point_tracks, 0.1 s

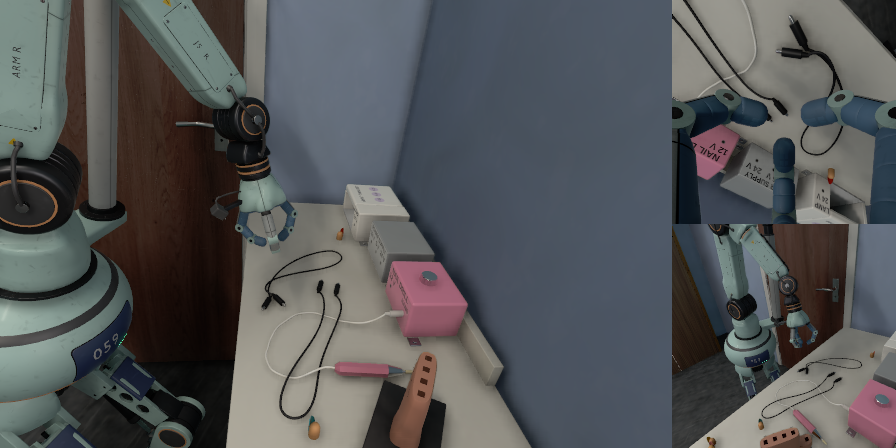R -125 42 762, 15 88 45, -28 -40 87, 29, tips 0 -22 133, 19 11 133, -19 11 133. Base. Camera 554, 12 -87 -47
0: (258.5, 189.0, 0.708)
1: (274.5, 249.7, 0.741)
2: (271.2, 238.8, 0.783)
3: (0.000, -0.022, 0.133)
4: (0.019, 0.011, 0.133)
5: (-0.019, 0.011, 0.133)
base: (0.000, 0.000, 0.000)

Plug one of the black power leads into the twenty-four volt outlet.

0: (262.6, 199.6, 0.714)
1: (274.3, 259.7, 0.749)
2: (274.6, 247.1, 0.792)
